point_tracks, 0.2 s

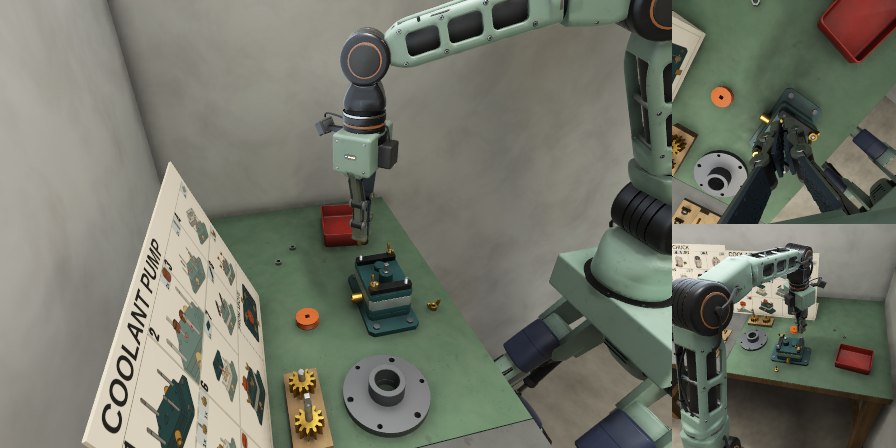R 44 9 687, 1 84 54, 45 -49 75, 2. Base. Camera 522, -2 -84 -54
0: (362.1, 164.3, 0.622)
1: (357.8, 231.2, 0.679)
2: (363.0, 224.8, 0.696)
base: (0.000, 0.000, 0.000)

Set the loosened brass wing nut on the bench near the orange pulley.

0: (354.8, 160.5, 0.615)
1: (351.0, 227.9, 0.673)
2: (356.7, 222.4, 0.687)
